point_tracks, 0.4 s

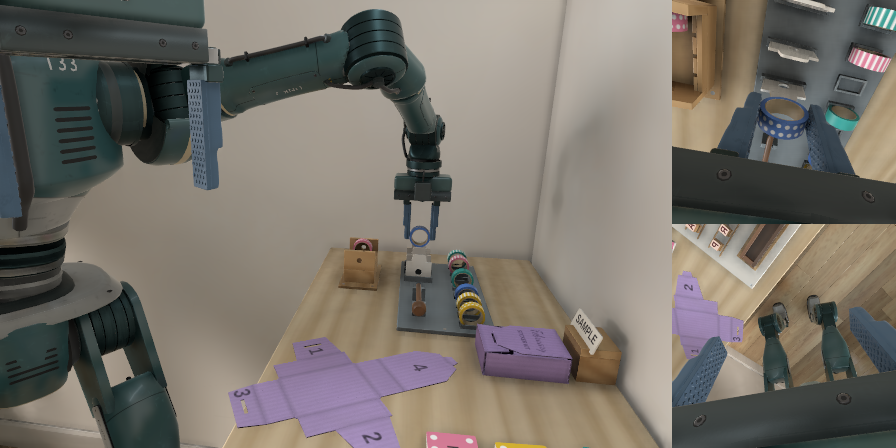R -137 -27 295, -2 96 27, -72 18 -67, 110. L 173 19 964, -1 96 27, 99 5 -15, 40. Base. Camera 1186, 2 -96 -27
0: (94.8, -30.3, 0.263)
1: (210.1, 169.8, 0.339)
2: (-6.5, 193.8, 0.251)
10: (422.1, 174.5, 0.932)
11: (433.8, 232.9, 0.959)
12: (404.1, 231.4, 0.968)
base: (0.000, 0.000, 0.000)

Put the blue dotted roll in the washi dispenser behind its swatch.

0: (94.4, -30.5, 0.263)
1: (209.9, 169.6, 0.339)
2: (-6.6, 193.8, 0.251)
10: (375.1, 173.7, 0.936)
11: (387.0, 231.8, 0.964)
12: (359.2, 230.2, 0.973)
